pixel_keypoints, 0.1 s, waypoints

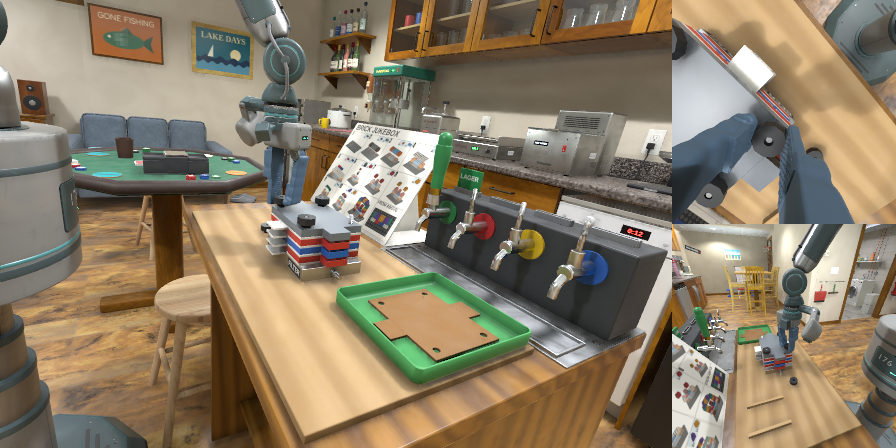R -119 -53 708, -10 95 30, -84 -24 48, 28. Camera 295, 10 -95 -30

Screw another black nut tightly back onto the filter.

R449370510445462514446459507
